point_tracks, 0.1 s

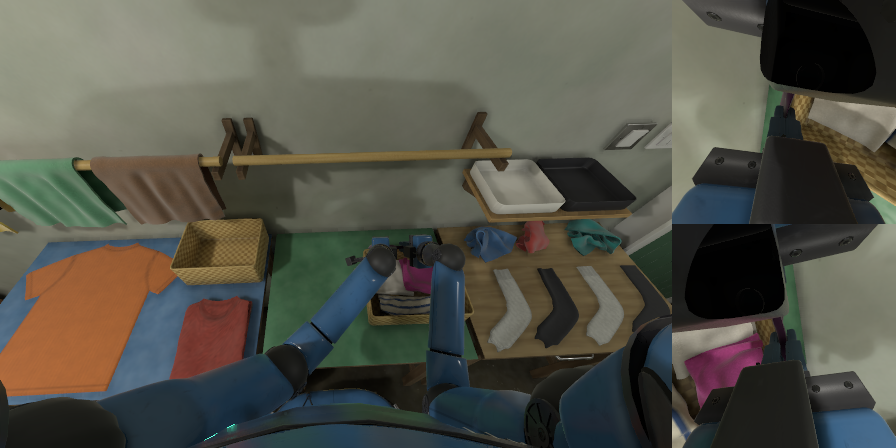R 228 76 861, -24 -5 97, -3 -100 -6, 11. L 150 79 859, 17 -7 98, 3 100 7, 4. Base. Head -3 52. Camera 1626, 0 -62 -78
0: (424.0, 251.2, 0.745)
1: (403.5, 250.3, 0.862)
2: (403.4, 241.1, 0.860)
10: (379.8, 253.6, 0.741)
11: (380.0, 250.4, 0.860)
12: (379.8, 243.3, 0.858)
base: (0.000, 0.000, 0.000)
head: (-0.053, 0.900)

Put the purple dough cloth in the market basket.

0: (424.7, 252.7, 0.741)
1: (404.0, 252.3, 0.858)
2: (403.8, 243.8, 0.857)
10: (380.0, 255.4, 0.737)
11: (380.2, 253.2, 0.856)
12: (380.0, 245.6, 0.855)
